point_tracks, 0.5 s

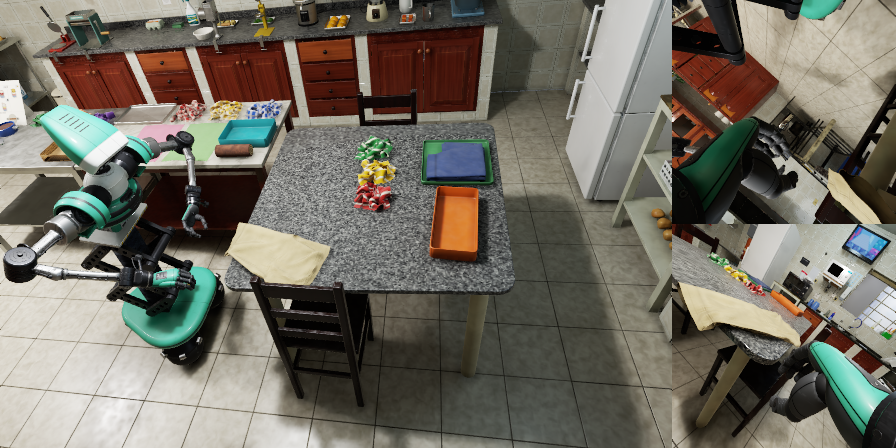R -586 238 1717, 47 52 72, 85 -47 -21, 35, tips 15 22 125, 21 72 126, 4 72 125, -13 72 122, -28 74 109. L -617 34 2004, 67 56 -48, 66 -75 3, 34, tips 15 -22 124, 21 -71 125, 4 -71 125, -13 -72 122, -27 -73 109. Base. Camera 2109, -13 -73 -68
0: (163.3, 269.9, 1.631)
1: (180.7, 286.5, 1.723)
2: (191.6, 280.3, 1.711)
3: (0.015, 0.022, 0.125)
4: (0.021, 0.072, 0.126)
5: (0.004, 0.072, 0.125)
6: (-0.013, 0.072, 0.122)
7: (-0.028, 0.074, 0.109)
10: (187.5, 215.8, 2.062)
11: (204.6, 225.9, 2.005)
12: (196.9, 234.7, 2.003)
13: (0.015, -0.022, 0.124)
14: (0.021, -0.071, 0.125)
15: (0.004, -0.071, 0.125)
16: (-0.013, -0.072, 0.122)
17: (-0.027, -0.073, 0.109)
base: (0.000, 0.000, 0.000)

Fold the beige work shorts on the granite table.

0: (165.4, 269.3, 1.680)
1: (187.1, 282.2, 1.774)
2: (196.7, 274.6, 1.749)
3: (0.015, 0.016, 0.125)
4: (0.021, 0.078, 0.125)
5: (0.004, 0.078, 0.125)
6: (-0.013, 0.078, 0.122)
7: (-0.028, 0.080, 0.109)
10: (191.3, 214.4, 2.070)
11: (211.0, 224.2, 2.027)
12: (201.1, 232.0, 2.006)
13: (0.015, -0.020, 0.124)
14: (0.021, -0.073, 0.125)
15: (0.004, -0.074, 0.125)
16: (-0.013, -0.075, 0.122)
17: (-0.027, -0.075, 0.109)
